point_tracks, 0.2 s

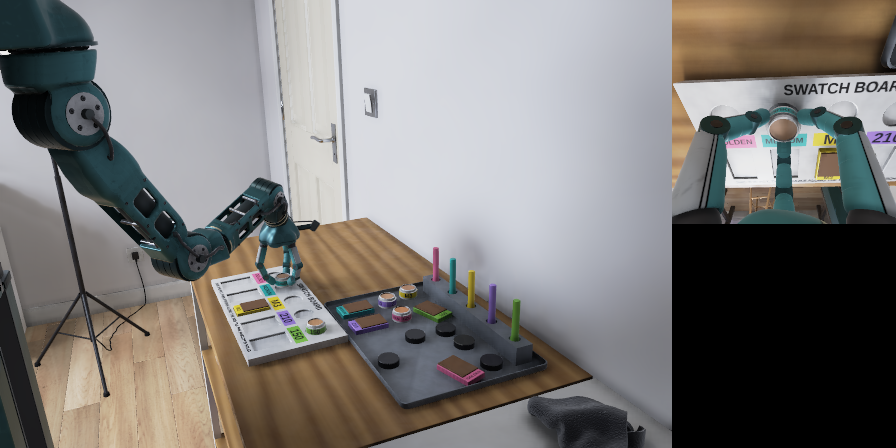R -131 131 1412, 5 95 32, -19 33 -93, 36, tips 0 -27 152, 22 13 152, -23 13 152. Base. Camera 618, -6 -94 -32
0: (277.9, 230.1, 1.374)
1: (285.1, 271.3, 1.439)
2: (278.8, 280.7, 1.386)
3: (0.000, -0.027, 0.152)
4: (0.022, 0.013, 0.152)
5: (-0.023, 0.013, 0.152)
base: (0.000, 0.000, 0.000)

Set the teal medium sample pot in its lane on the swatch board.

0: (278.1, 233.0, 1.375)
1: (284.5, 275.2, 1.433)
2: (279.9, 282.2, 1.394)
3: (0.000, -0.017, 0.147)
4: (0.009, 0.005, 0.146)
5: (-0.008, 0.004, 0.146)
